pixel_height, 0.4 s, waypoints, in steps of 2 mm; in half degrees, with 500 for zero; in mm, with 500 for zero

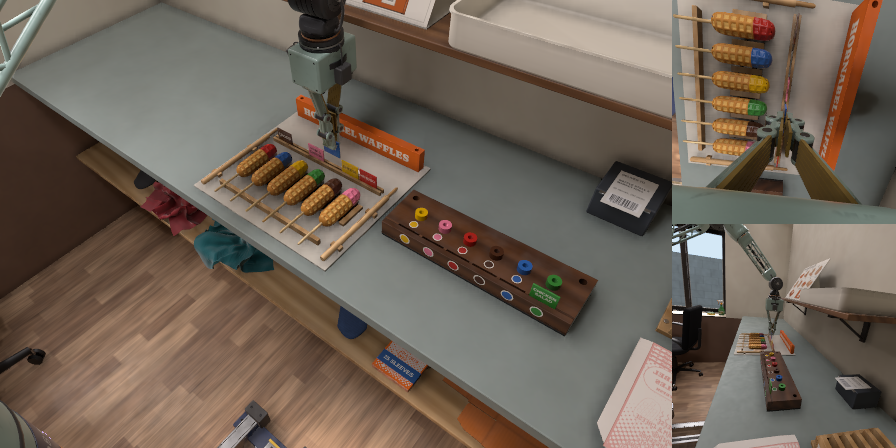R -59 739 946, 0 100 0, 65 -1 76, 1. Camera 1622, -5 74 67, 100 7 0

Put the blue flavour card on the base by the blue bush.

R378162453499500501499
